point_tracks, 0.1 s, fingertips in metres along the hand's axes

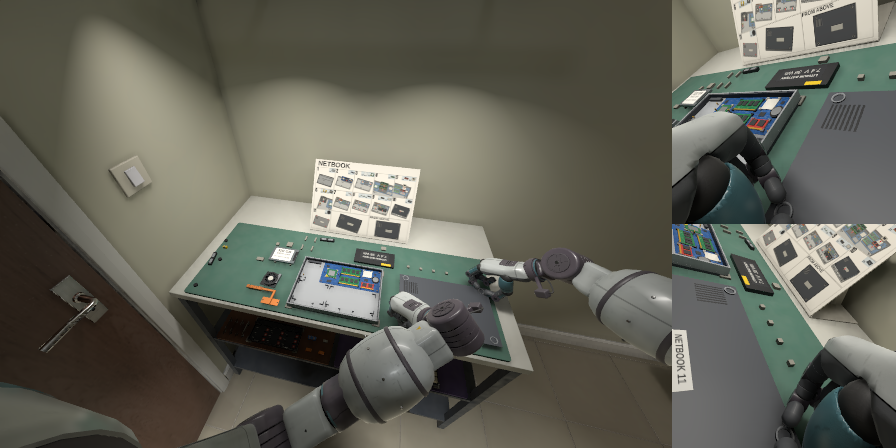R 482 222 810, -6 77 63, -58 -54 60, 3, tips 24 40 133, 27 74 135, 9 53 89. L 202 295 726, 5 72 69, 58 54 -61, 3, tips 24 -40 133, 27 -74 135, 9 -54 88. Base. Head 13 41. Camera 722, 0 -76 -65
0: (497.4, 266.0, 0.734)
1: (483.2, 292.4, 0.803)
2: (476.7, 287.5, 0.816)
3 thumb: (0.024, 0.040, 0.133)
4 index: (0.027, 0.074, 0.135)
5 middle: (0.009, 0.053, 0.089)
10: (409.2, 302.1, 0.643)
11: (405.8, 325.1, 0.719)
12: (399.9, 318.9, 0.733)
13 thumb: (0.024, -0.040, 0.133)
14 index: (0.027, -0.074, 0.135)
15 middle: (0.009, -0.054, 0.088)
base: (0.000, 0.000, 0.000)
head: (0.224, 0.714)

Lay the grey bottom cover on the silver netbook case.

0: (497.3, 266.4, 0.734)
1: (482.8, 292.4, 0.804)
2: (477.1, 288.1, 0.816)
3 thumb: (0.025, 0.050, 0.129)
4 index: (0.029, 0.064, 0.130)
5 middle: (0.009, 0.053, 0.085)
10: (409.3, 302.1, 0.643)
11: (405.5, 324.7, 0.720)
12: (400.5, 319.4, 0.732)
13 thumb: (0.025, -0.049, 0.129)
14 index: (0.029, -0.064, 0.130)
15 middle: (0.009, -0.054, 0.084)
head: (0.223, 0.714)
